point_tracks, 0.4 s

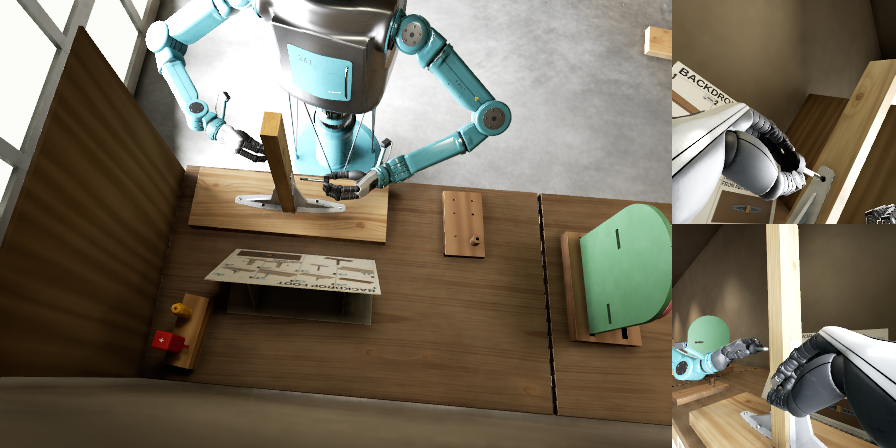R -199 -205 1247, 87 28 41, 18 59 -78, 6, tips 14 35 124, 21 55 124, 4 58 125. L -19 -112 1179, -99 -10 1, 8 -71 70, 22, tips 15 -27 124, 21 -65 125, 4 -62 126. Base. Camera 1294, 1 -33 -94
0: (223.6, 135.6, 1.198)
1: (264.5, 148.7, 1.258)
2: (265.0, 153.0, 1.237)
3: (0.014, 0.035, 0.124)
4: (0.021, 0.055, 0.124)
5: (0.004, 0.058, 0.125)
10: (372.3, 185.5, 1.178)
11: (328.4, 176.1, 1.194)
12: (327.0, 186.2, 1.164)
13: (0.015, -0.027, 0.124)
14: (0.021, -0.065, 0.125)
15: (0.004, -0.062, 0.126)
base: (0.000, 0.000, 0.000)

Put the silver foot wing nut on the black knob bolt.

0: (213.5, 147.0, 1.199)
1: (258.0, 153.6, 1.226)
2: (257.3, 156.9, 1.210)
3: (0.014, 0.048, 0.120)
4: (0.020, 0.050, 0.123)
5: (0.005, 0.052, 0.122)
10: (370.5, 185.4, 1.178)
11: (326.4, 177.6, 1.189)
12: (325.4, 184.3, 1.169)
13: (0.017, -0.043, 0.120)
14: (0.021, -0.054, 0.122)
15: (0.005, -0.056, 0.123)
